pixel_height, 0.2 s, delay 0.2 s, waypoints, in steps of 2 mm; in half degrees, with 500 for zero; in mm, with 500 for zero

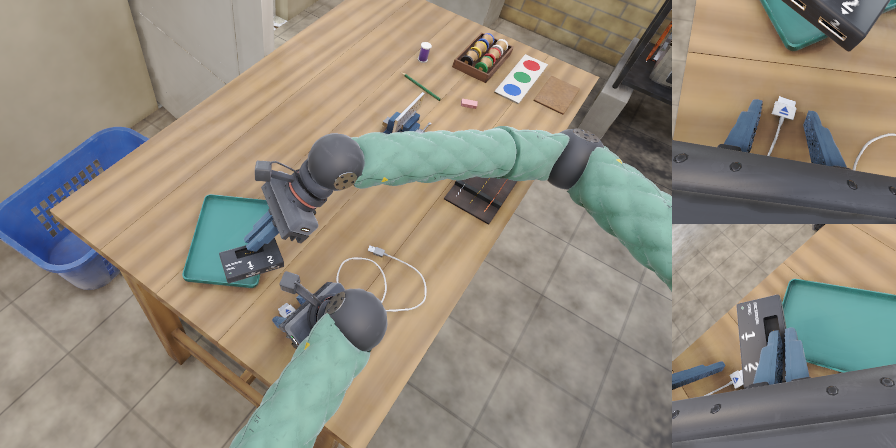R -87 712 459, -63 74 -25, -37 0 93, 6. L -16 788 365, -44 79 42, 68 -1 73, 48. Camera 1614, 6 82 58, 100 -8 0

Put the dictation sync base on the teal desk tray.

R231231441500547500494 L297342440500502500500
